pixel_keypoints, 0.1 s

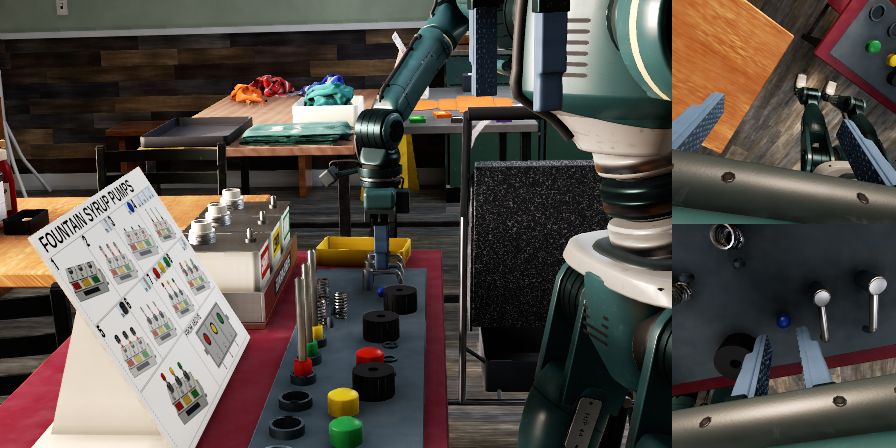R 73 56 1658, 3 97 23, 9 -23 97, 26. L 144 -110 840, 3 97 23, -26 -21 94, 110. Base. Camera 499, -3 -97 -23

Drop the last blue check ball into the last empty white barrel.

R543444500 L677105500 B500500500
